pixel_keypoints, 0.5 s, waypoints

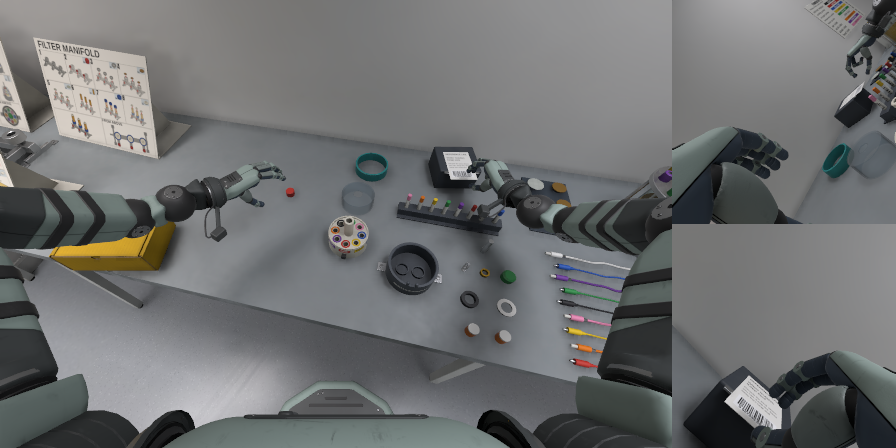R 364 -123 758, -22 0 98, 0 -100 0, 27, tips 13 19 104, 20 58 105, 5 59 105, -9 34 55. L -153 -79 667, 47 14 87, -62 75 21, 69, tips 13 1 104, 18 -80 105, 3 -80 105, -11 -80 102. Base. Head 0 55. Camera 1465, 0 -57 -82

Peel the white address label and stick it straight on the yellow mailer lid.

R659423571626440562627416557t500500500i500499500m500500500r500499501 L394426501422472502446424500t500501500i500500500m500500500r500500500 B500500500 E501496
